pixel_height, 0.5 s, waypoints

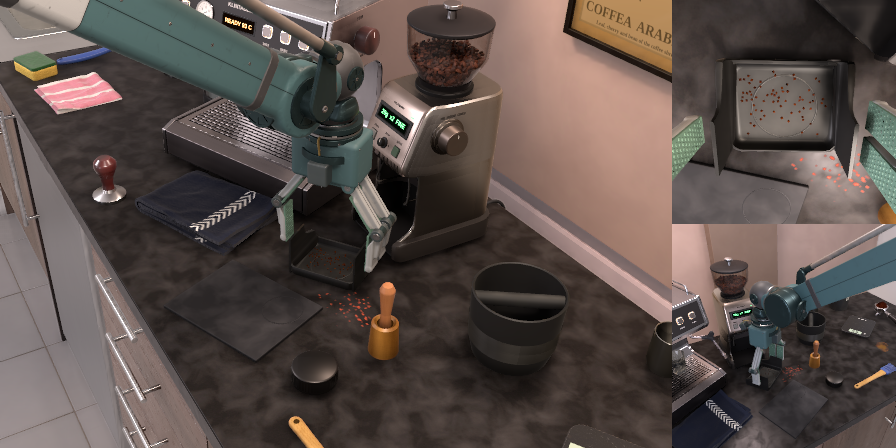R 8 777 1078, 0 100 0, 91 0 -42, 144. Camera 830, 1 56 83, 100 -2 0

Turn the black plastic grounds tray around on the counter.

R329250040500500500467
